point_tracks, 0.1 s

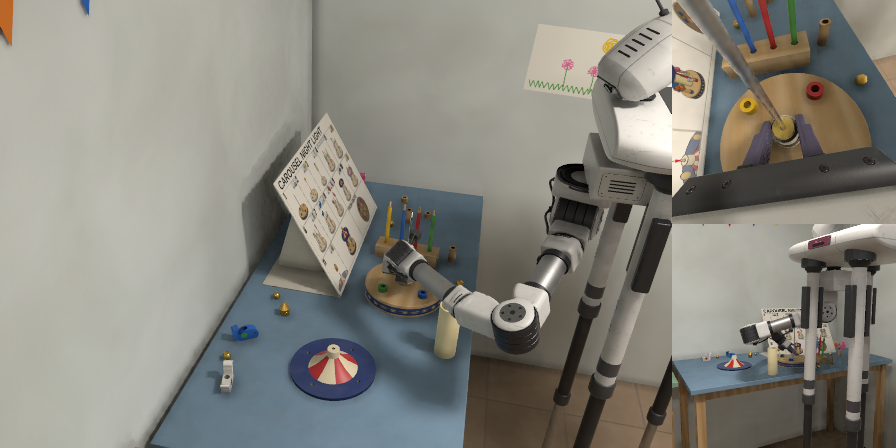R 196 138 1821, 15 26 95, 97 15 -19, 32. Base. Camera 1912, 3 -86 -51
0: (402.6, 263.6, 1.707)
1: (395.4, 270.7, 1.826)
2: (413.9, 273.7, 1.816)
base: (0.000, 0.000, 0.000)

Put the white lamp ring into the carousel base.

0: (402.1, 264.4, 1.704)
1: (400.3, 272.5, 1.821)
2: (407.4, 273.7, 1.817)
